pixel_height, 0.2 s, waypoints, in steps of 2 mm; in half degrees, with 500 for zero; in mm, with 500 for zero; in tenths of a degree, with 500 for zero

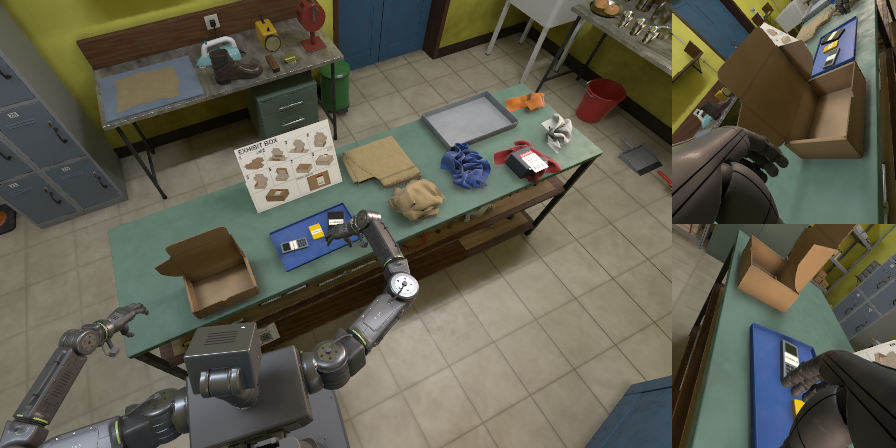R -3 1250 687, -3 100 -1, -99 -3 12, 75, tips 12 -4 105, 18 83 106, 3 83 106, -11 83 103, -23 83 88. L -653 1153 348, 3 100 8, -35 9 -93, 61, tips 12 -3 104, 18 -77 105, 3 -76 105, -10 -77 102, -23 -79 90. Base. Camera 2177, -1 85 53, 100 1 0

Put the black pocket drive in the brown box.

R358236461500518496506t500495499i500504499m500506500r500506500l499503498 L137323512500500500501t500500500i500500500m500500500r500500500l500500500 B500500500
